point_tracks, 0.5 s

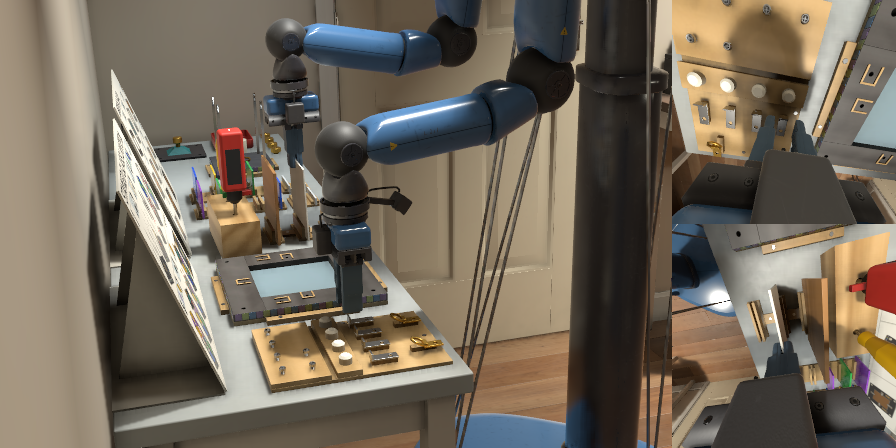R -77 -120 1714, 5 94 33, -97 13 -20, 2. L 19 108 1322, 5 94 33, -24 -31 92, 26. Base. Camera 585, -5 -94 -33
0: (289.4, 95.6, 1.675)
1: (299.6, 158.2, 1.716)
2: (288.2, 159.5, 1.712)
10: (344.5, 219.4, 1.282)
11: (344.3, 291.8, 1.343)
12: (352.1, 304.0, 1.301)
base: (0.000, 0.000, 0.000)

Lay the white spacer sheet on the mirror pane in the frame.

0: (288.6, 85.6, 1.609)
1: (305.3, 151.6, 1.635)
2: (294.4, 153.2, 1.637)
10: (344.4, 219.5, 1.282)
11: (344.2, 291.8, 1.343)
12: (352.1, 304.0, 1.301)
